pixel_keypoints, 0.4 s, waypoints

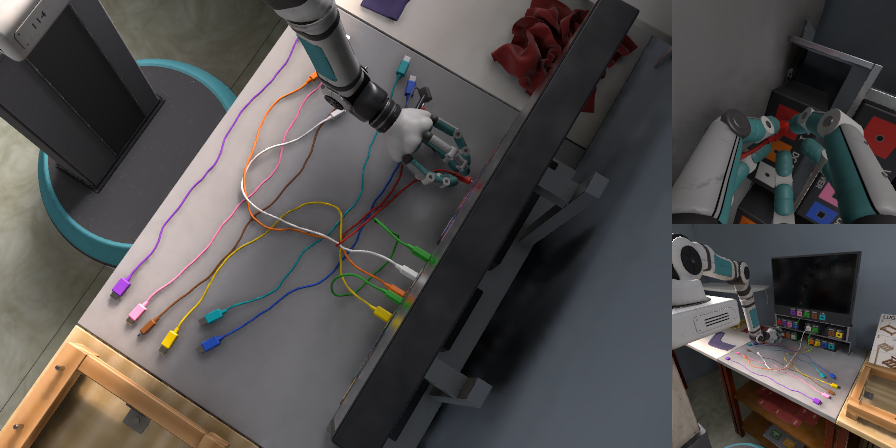R 217 -98 1287, 79 57 21, -9 45 -89, 30, tips 0 -21 147, 21 -7 147, 15 21 148, -13 18 147, -20 -6 147. Base. Camera 1274, 1 -22 -98

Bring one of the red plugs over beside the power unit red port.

R565359503615413495617422508t500508499i490503498m491488497r506492498l503500498 B500500500
